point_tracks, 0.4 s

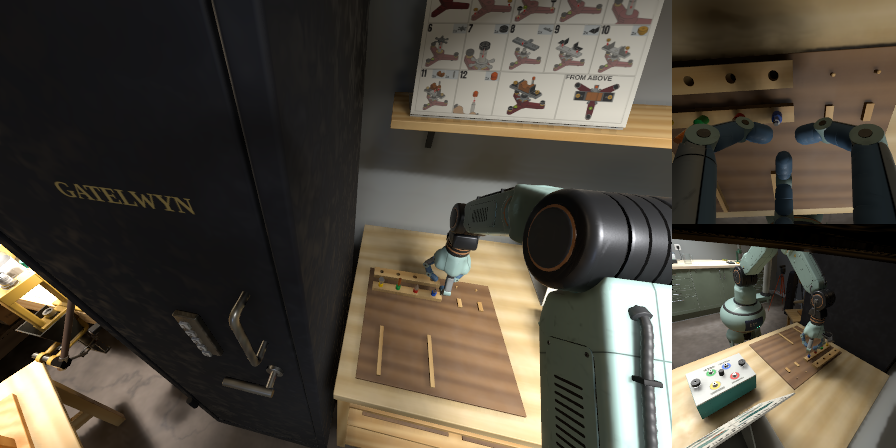R 316 181 754, 0 76 65, 70 46 -54, 26, tips 0 -21 133, 18 11 132, -18 10 132. Base. Camera 1567, 0 -76 -65
0: (452.5, 256.2, 0.677)
1: (433.4, 278.9, 0.767)
2: (447.7, 287.9, 0.742)
3: (0.000, -0.021, 0.133)
4: (0.018, 0.011, 0.132)
5: (-0.018, 0.010, 0.132)
base: (0.000, 0.000, 0.000)

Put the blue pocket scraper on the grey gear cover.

0: (447.3, 259.8, 0.690)
1: (429.0, 281.5, 0.781)
2: (442.8, 290.5, 0.756)
